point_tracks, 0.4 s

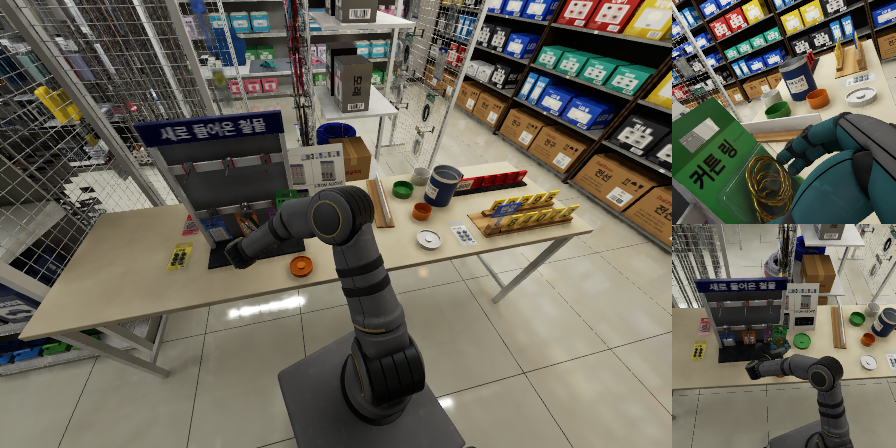R -154 -25 748, -16 -41 90, 99 -6 15, 55, tips 13 6 105, 17 73 105, 3 73 105. Base. Camera 764, 0 -68 -73
0: (286.0, 231.9, 0.640)
1: (275.0, 215.9, 0.743)
2: (298.7, 214.5, 0.754)
3: (0.013, 0.006, 0.105)
4: (0.017, 0.073, 0.105)
5: (0.003, 0.073, 0.105)
base: (0.000, 0.000, 0.000)

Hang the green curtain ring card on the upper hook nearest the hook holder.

0: (271.9, 229.1, 0.622)
1: (259.7, 200.9, 0.696)
2: (280.0, 198.1, 0.705)
3: (0.014, 0.021, 0.104)
4: (0.017, 0.063, 0.105)
5: (0.003, 0.068, 0.105)
